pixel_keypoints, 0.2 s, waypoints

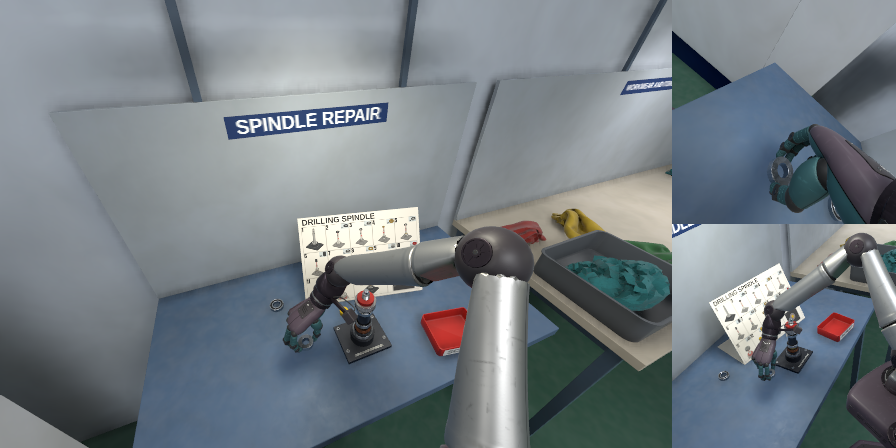R -82 321 730, 1 81 59, -90 27 -36, 33, tips 14 22 124, 24 69 125, 7 71 126, -10 43 56, -22 42 51. Base. Camera 765, 0 -81 -58

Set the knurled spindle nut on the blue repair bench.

R459655531469688524456696533t504526493i497487497m499486495r500500500l500500500 B500500500
